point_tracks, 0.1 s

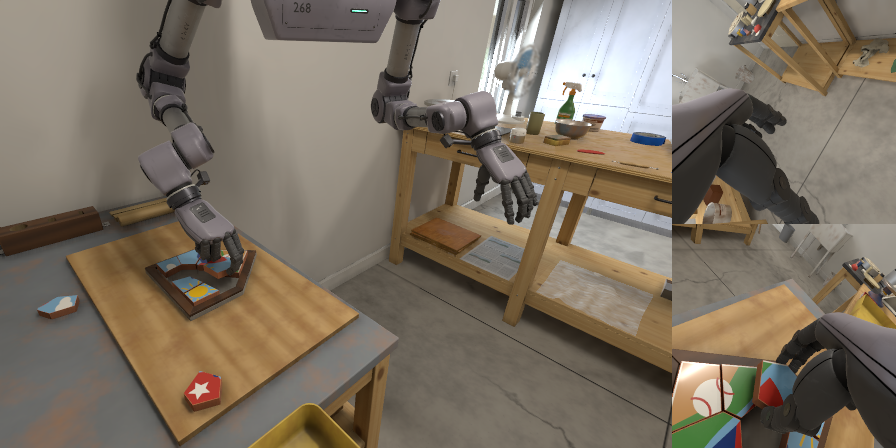R -239 80 742, -3 89 46, 87 25 -42, 48, tips 15 14 124, 23 78 126, 5 78 125, -12 42 56, -28 40 51. L 362 -39 806, 15 84 52, -36 -44 82, 96, tips 15 12 123, 26 -105 124, 5 -106 125, -16 -106 122, -40 -102 103. Base. Camera 485, 3 -89 -46
0: (213.3, 209.2, 0.687)
1: (209.0, 256.3, 0.757)
2: (233.1, 265.8, 0.728)
3: (0.015, 0.014, 0.124)
4: (0.023, 0.078, 0.126)
5: (0.005, 0.078, 0.125)
6: (-0.012, 0.042, 0.056)
7: (-0.028, 0.040, 0.051)
10: (499.1, 156.2, 0.743)
11: (476.6, 196.0, 0.853)
12: (513.8, 216.7, 0.758)
13: (0.015, 0.012, 0.123)
14: (0.026, -0.105, 0.124)
15: (0.005, -0.106, 0.125)
16: (-0.016, -0.106, 0.122)
17: (-0.040, -0.102, 0.103)
base: (0.000, 0.000, 0.000)

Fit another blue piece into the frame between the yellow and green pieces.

0: (213.3, 209.1, 0.687)
1: (211.7, 257.2, 0.754)
2: (230.6, 264.6, 0.731)
3: (0.015, 0.026, 0.123)
4: (0.022, 0.072, 0.125)
5: (0.005, 0.073, 0.124)
6: (-0.012, 0.043, 0.056)
7: (-0.028, 0.041, 0.051)
10: (499.2, 156.3, 0.743)
11: (476.7, 196.0, 0.853)
12: (514.0, 216.8, 0.758)
base: (-0.002, -0.014, 0.068)
